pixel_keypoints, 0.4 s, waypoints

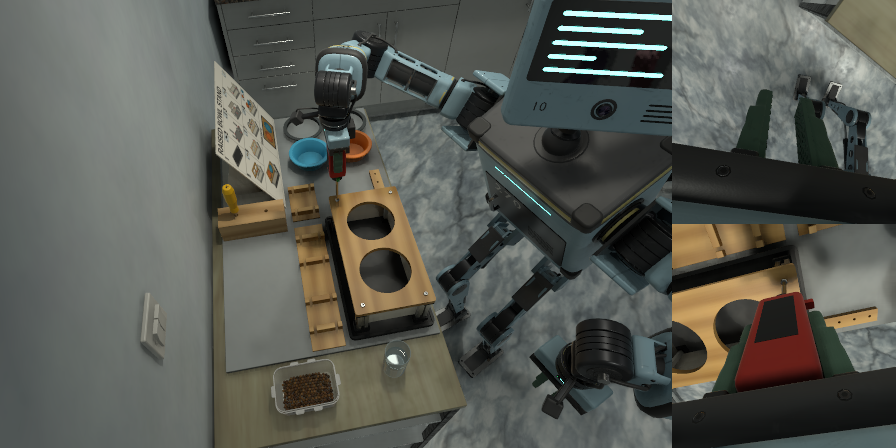R 0 -157 1033, 2 58 81, -18 -80 58, 42. L 385 303 768, 2 59 81, -52 -69 51, 22. Base. Camera 1858, -2 -59 -81

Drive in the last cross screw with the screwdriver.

R496348501499416503496394498 L737715500 B500500500
